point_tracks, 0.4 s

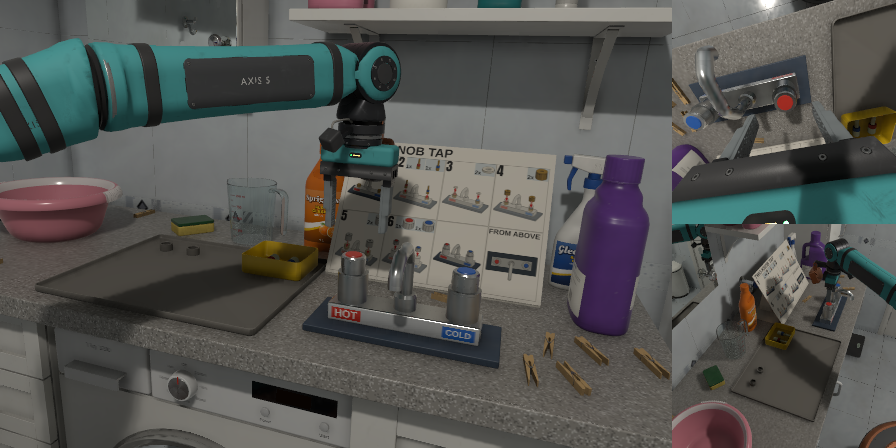R 32 -4 809, -4 96 26, -95 -12 30, 75. Camera 381, 4 -96 -26
0: (359.5, 143.6, 0.778)
1: (384.9, 224.4, 0.794)
2: (326.7, 217.0, 0.823)

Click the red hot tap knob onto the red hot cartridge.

0: (379.9, 93.2, 0.724)
1: (406.5, 181.0, 0.740)
2: (343.4, 174.7, 0.769)
